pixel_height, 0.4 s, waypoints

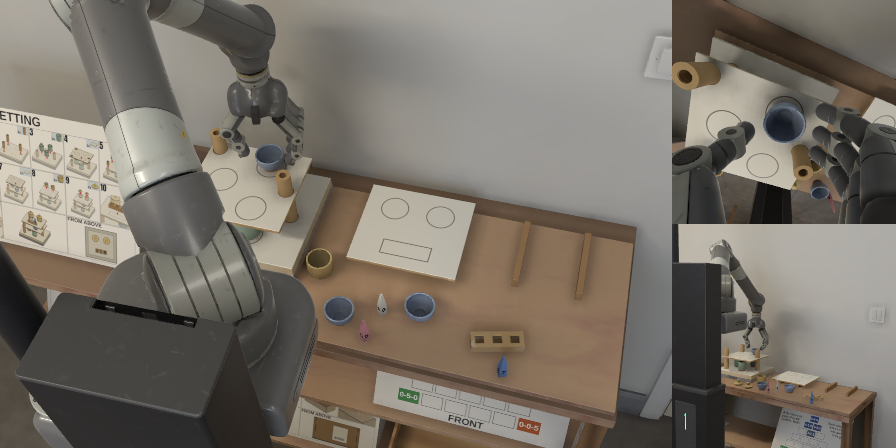R -216 1104 1110, 0 100 0, 100 0 1, 71, tips 0 -48 176, 30 46 178, 0 46 178, -30 46 178. Camera 1302, -6 77 63, 100 7 0

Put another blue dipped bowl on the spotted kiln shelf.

R278161218489487499501t500499500i500501500m500501500r500501500
